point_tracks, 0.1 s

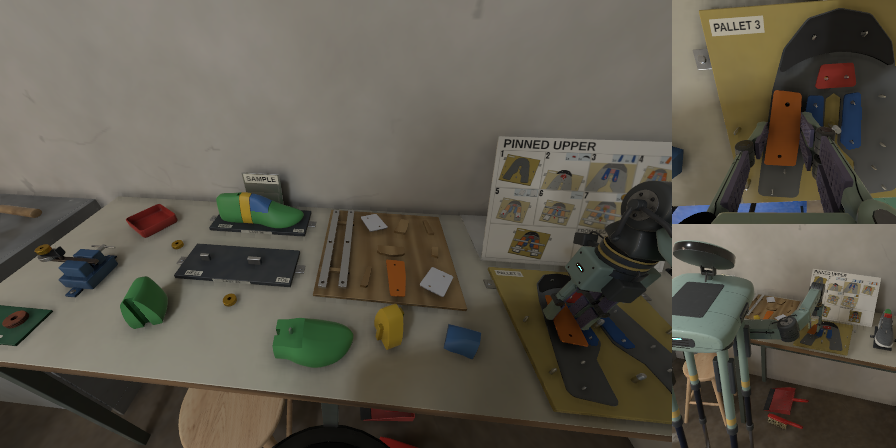R 444 170 499, 0 78 63, 99 10 -12, 40. Base. Camera 490, 0 -77 -63
0: (606.5, 270.0, 0.424)
1: (548.5, 309.1, 0.503)
2: (582.4, 313.6, 0.496)
base: (0.000, 0.000, 0.000)

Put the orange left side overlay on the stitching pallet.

0: (605.3, 271.2, 0.426)
1: (551.6, 310.5, 0.504)
2: (577.4, 313.9, 0.498)
